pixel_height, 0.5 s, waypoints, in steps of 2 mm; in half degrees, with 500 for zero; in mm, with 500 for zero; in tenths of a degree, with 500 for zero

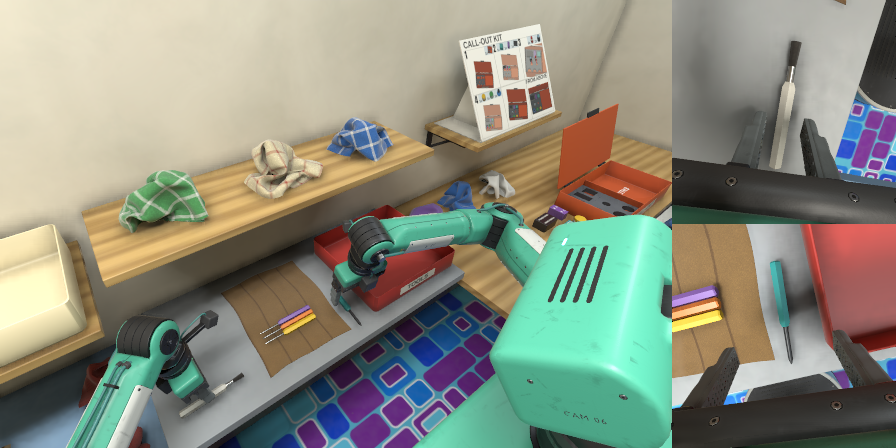R 36 671 604, -13 96 23, 85 0 52, 91. L -273 720 391, 17 98 13, 63 -1 -78, 34. Base. Camera 1605, 0 61 79, 100 1 0

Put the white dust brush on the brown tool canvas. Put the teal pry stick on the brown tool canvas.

R345291451499500501436 L204390437 B500500500
